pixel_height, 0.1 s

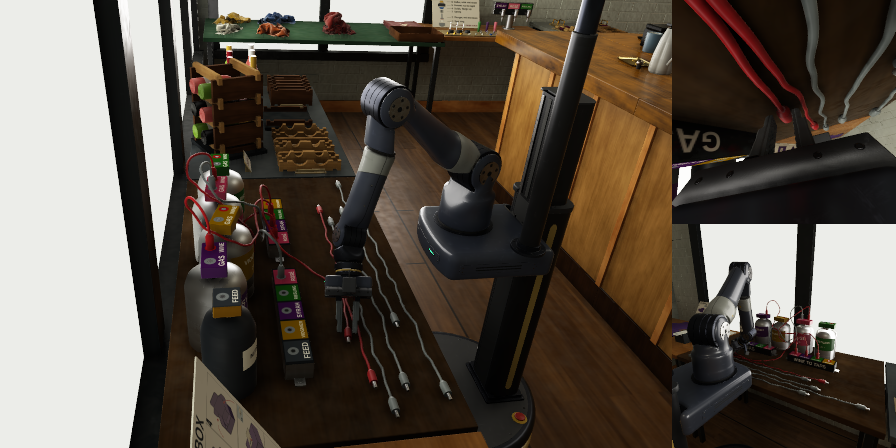R 78 869 1042, 1 71 -70, 100 -1 1, 25. Base. Camera 891, 3 49 87, 100 -6 0

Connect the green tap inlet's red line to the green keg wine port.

R346330016500500500500 B500500500
